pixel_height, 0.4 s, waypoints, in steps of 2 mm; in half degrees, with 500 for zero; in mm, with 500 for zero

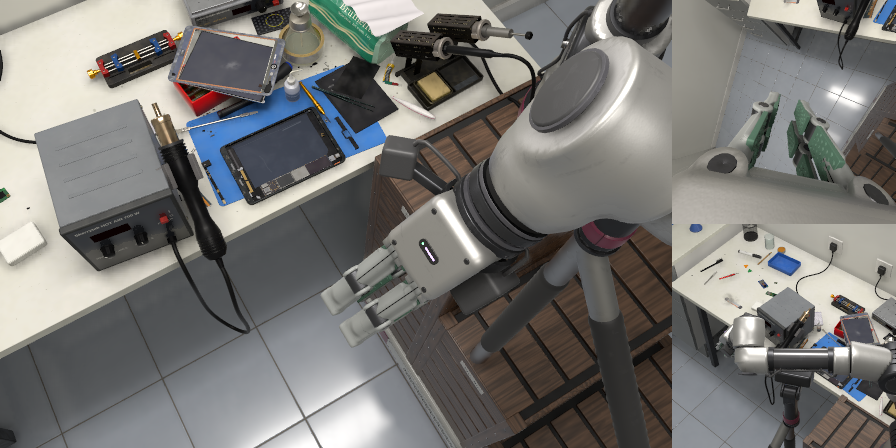R 24 508 152, -55 82 -18, 66 56 50, 22. Camera 1821, 0 91 40, 100 0 0

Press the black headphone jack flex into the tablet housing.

R296265646460559474500
